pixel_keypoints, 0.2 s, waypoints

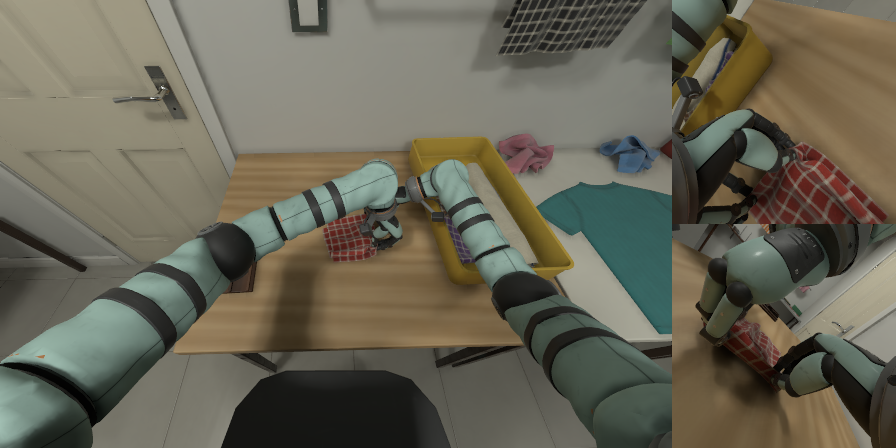R 100 -21 662, -37 54 75, -93 -23 -29, 0, tips 14 35 103, 19 48 105, 4 48 105. L 99 51 606, -37 55 75, -93 -24 -29, 0, tips 13 -37 103, 18 -47 105, 3 -48 105. Base. Head 0 46. Camera 551, 0 -59 -81

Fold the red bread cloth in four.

R560442497542489502532486499t498490501i499506500m500506500 L566488499534528500545531503t500511502i500495500m501496500 B500500500
